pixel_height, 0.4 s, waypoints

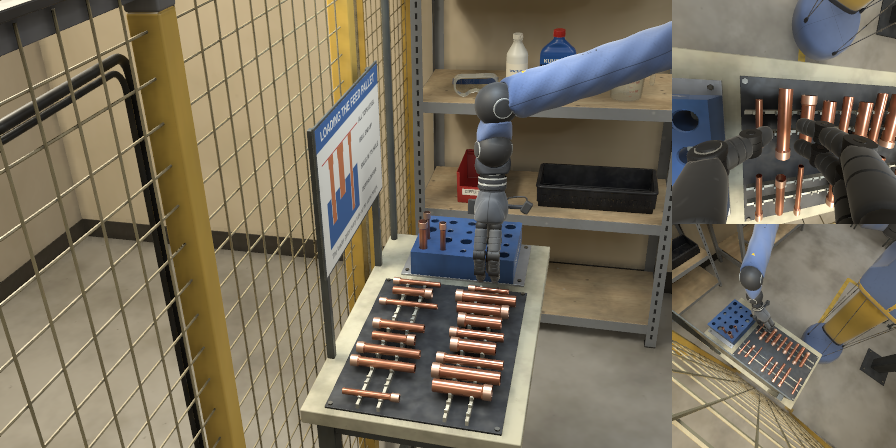R 274 886 1462, -5 97 -23, -30 -23 -92, 28, tips 0 -26 176, 15 25 178, -15 24 178. Base. Camera 976, -3 46 89, 100 7 0

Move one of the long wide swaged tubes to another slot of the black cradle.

R488292035500500499501t500500500m500501500 B500500500
